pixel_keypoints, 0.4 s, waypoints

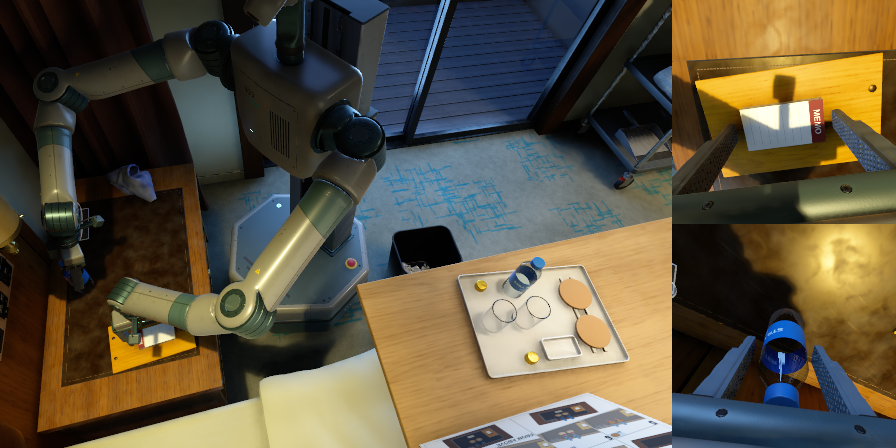R -762 149 1264, -30 65 70, 57 71 -41, 74. L -516 313 1242, -9 55 83, -93 25 -27, 122. Base. Camera 1769, 9 -55 -83

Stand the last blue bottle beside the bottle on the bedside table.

R232536496 L307637495 B500500500
